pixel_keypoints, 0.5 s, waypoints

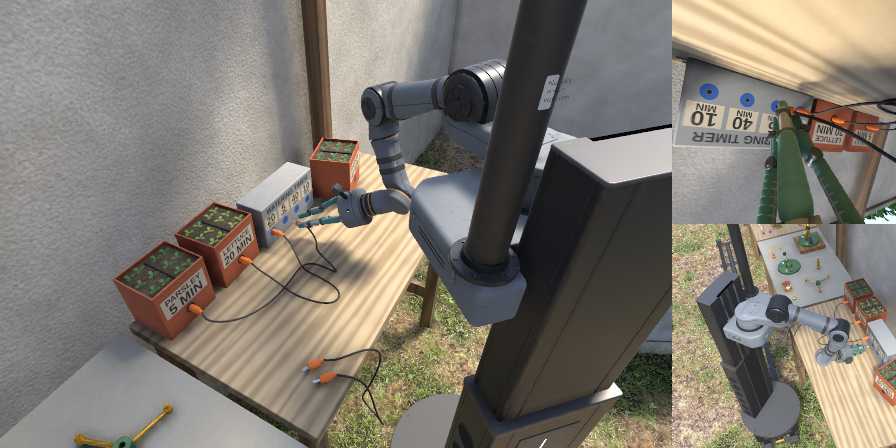R -92 -9 1173, -86 20 46, 25 97 3, 18. Base. Camera 1590, -4 -77 -63

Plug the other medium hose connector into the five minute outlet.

R503481500466488500469501500 B500500500
